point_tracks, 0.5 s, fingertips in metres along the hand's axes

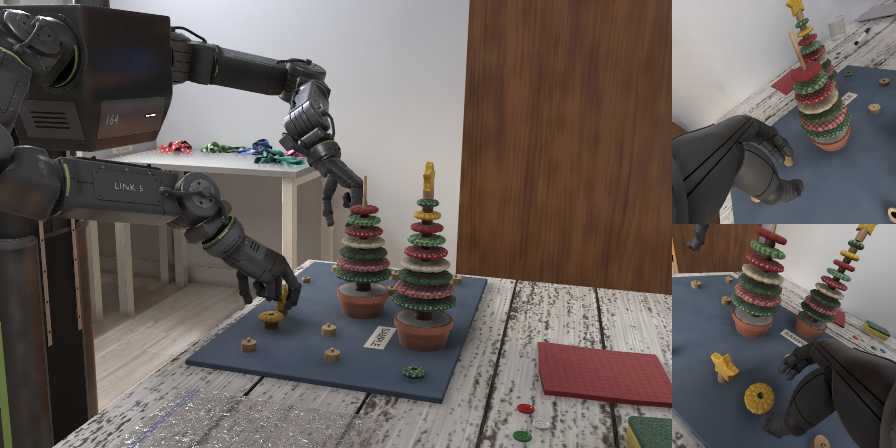R -103 114 1076, 3 85 53, 99 4 -12, 50, tips 12 8 104, 20 70 105, 5 71 105, -8 34 55, -18 33 50. L 9 -5 1266, -9 100 1, -89 -9 45, 27, tips 13 -19 105, 20 -58 105, 5 -59 105, -8 -34 55, -18 -33 50. Base. Camera 409, 1 -98 -22
0: (260.7, 231.8, 1.012)
1: (245.3, 296.5, 1.080)
2: (289.8, 298.9, 1.072)
3 thumb: (0.012, 0.008, 0.104)
4 index: (0.020, 0.070, 0.105)
5 middle: (0.005, 0.071, 0.105)
6 ring: (-0.008, 0.034, 0.055)
7 little: (-0.018, 0.033, 0.050)
10: (346.2, 153.9, 1.266)
11: (328.5, 219.1, 1.277)
12: (351.7, 221.3, 1.256)
13 thumb: (0.013, -0.019, 0.105)
14 index: (0.020, -0.058, 0.105)
15 middle: (0.005, -0.059, 0.105)
16 ring: (-0.008, -0.034, 0.055)
17 little: (-0.018, -0.033, 0.050)
base: (0.000, 0.000, 0.000)

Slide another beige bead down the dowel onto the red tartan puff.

0: (260.7, 231.6, 1.013)
1: (245.4, 296.4, 1.080)
2: (289.8, 298.8, 1.072)
3 thumb: (0.013, 0.008, 0.104)
10: (313.6, 189.8, 1.330)
11: (301.1, 251.5, 1.351)
12: (321.5, 253.8, 1.331)
13 thumb: (0.013, -0.021, 0.105)
15 middle: (0.005, -0.058, 0.105)
17 little: (-0.018, -0.034, 0.050)
